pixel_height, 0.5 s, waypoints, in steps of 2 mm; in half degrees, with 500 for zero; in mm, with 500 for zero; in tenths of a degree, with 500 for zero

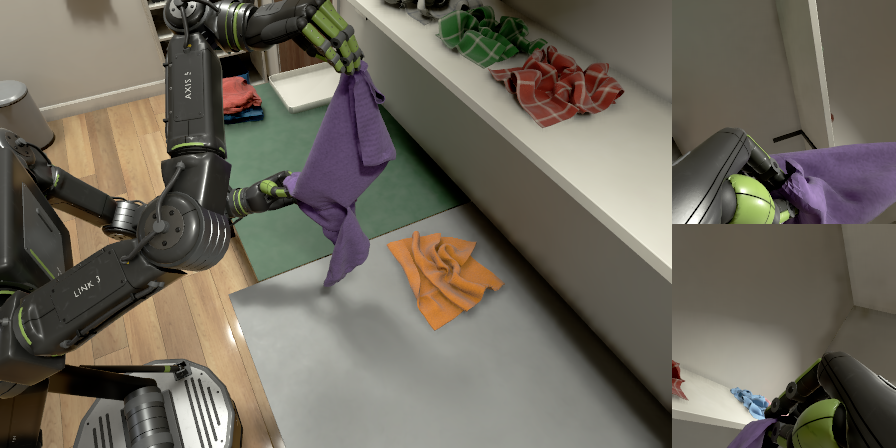R 23 314 569, 79 58 -20, 56 -81 -15, 0, tips 15 38 125, 25 50 126, 2 49 127, -13 46 122, -27 49 110. L -73 639 641, 62 -47 -63, -72 0 -70, 0, tips 13 -38 125, 20 -52 126, 4 -51 126, -13 -47 122, -28 -49 109. Base. Camera 1803, 0 76 65, 100 0 0

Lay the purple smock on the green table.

R375137706500476507500t503527488i494485494m503490495r500501500 L291159606564490501500t505470487i500517493m500508496r500500500l500500500 B500500500
